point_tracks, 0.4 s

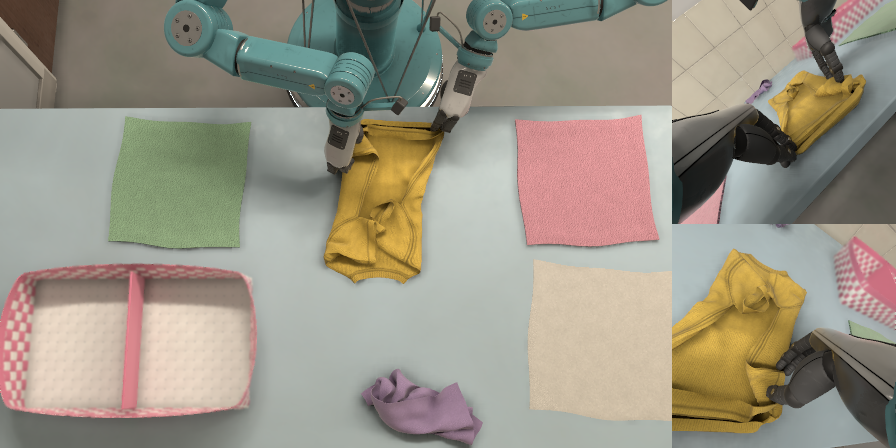R 31 -142 1304, 21 -5 98, -43 89 14, 28, tips 15 25 124, 21 68 125, 4 68 125. L 201 -195 1322, -16 40 90, 20 -88 43, 0, tips 16 -44 125, 23 -55 127, 5 -39 121. Base. Camera 2042, 0 -23 -97
0: (338.2, 145.1, 1.187)
1: (356.7, 137.6, 1.300)
2: (345.8, 160.3, 1.307)
3: (0.015, 0.025, 0.124)
4: (0.021, 0.068, 0.125)
5: (0.004, 0.068, 0.125)
10: (458.6, 86.4, 1.213)
11: (439.2, 118.2, 1.326)
12: (437.9, 126.6, 1.317)
13: (0.016, -0.044, 0.125)
14: (0.023, -0.055, 0.127)
15: (0.005, -0.039, 0.121)
base: (0.000, 0.000, 0.000)

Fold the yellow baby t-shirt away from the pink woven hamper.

0: (340.3, 142.9, 1.188)
1: (357.3, 138.4, 1.302)
2: (349.0, 155.6, 1.308)
3: (0.015, 0.031, 0.124)
4: (0.021, 0.062, 0.125)
5: (0.004, 0.063, 0.125)
10: (458.6, 86.3, 1.214)
11: (439.2, 118.1, 1.326)
12: (437.9, 126.5, 1.318)
13: (0.019, -0.077, 0.109)
14: (0.018, -0.029, 0.115)
15: (0.005, -0.037, 0.119)
